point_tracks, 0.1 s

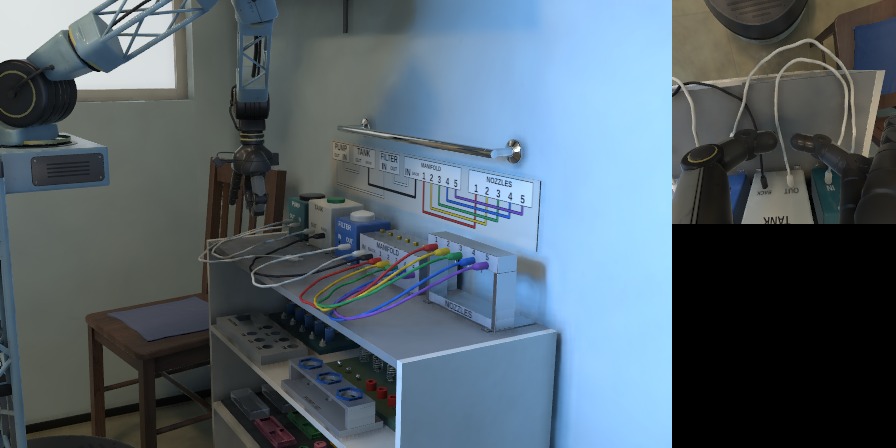R -206 -26 1975, 0 98 22, -33 -20 92, 14, tips 0 -20 158, 30 125 157, 0 18 160, -30 122 159. Camera 491, 0 -98 -21
0: (252.1, 165.4, 1.949)
1: (255.0, 214.0, 1.959)
2: (251.9, 211.4, 1.991)
3: (0.000, -0.020, 0.158)
4: (0.030, 0.125, 0.157)
5: (0.000, 0.018, 0.160)
6: (-0.030, 0.122, 0.159)

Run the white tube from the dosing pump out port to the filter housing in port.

0: (258.6, 169.3, 1.899)
1: (260.3, 219.2, 1.908)
2: (258.5, 216.3, 1.941)
4: (0.030, 0.125, 0.158)
6: (-0.030, 0.126, 0.156)
